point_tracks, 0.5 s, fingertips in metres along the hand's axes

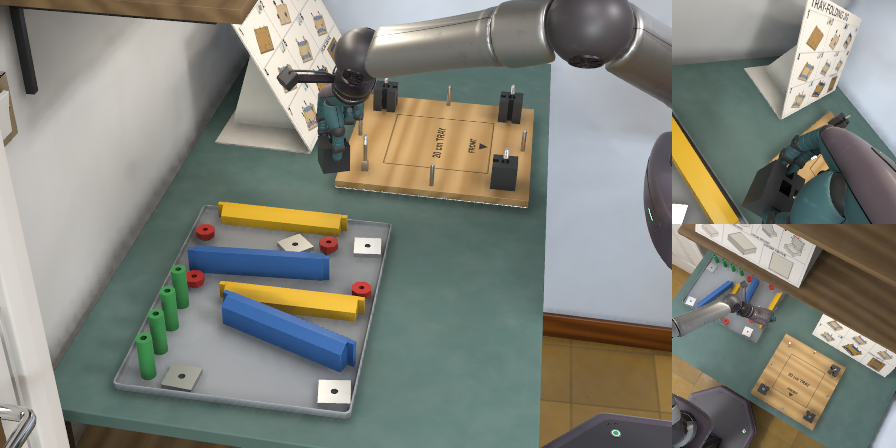R -4 -128 1587, 0 83 56, -22 -55 81, 38, tips 15 19 124, 24 72 126, 7 73 125, -10 43 56, -22 41 51. Base. Camera 1755, 0 -82 -57
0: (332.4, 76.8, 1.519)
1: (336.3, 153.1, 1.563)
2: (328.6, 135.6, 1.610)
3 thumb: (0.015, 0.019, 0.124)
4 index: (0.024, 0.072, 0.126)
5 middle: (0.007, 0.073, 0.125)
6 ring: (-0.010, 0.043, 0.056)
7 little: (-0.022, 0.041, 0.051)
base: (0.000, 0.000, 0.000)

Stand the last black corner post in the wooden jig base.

0: (362.3, 44.3, 1.626)
1: (359.6, 114.5, 1.676)
2: (362.4, 102.8, 1.712)
3 thumb: (0.017, 0.049, 0.116)
4 index: (0.023, 0.057, 0.121)
5 middle: (0.006, 0.059, 0.121)
7 little: (-0.021, 0.041, 0.051)
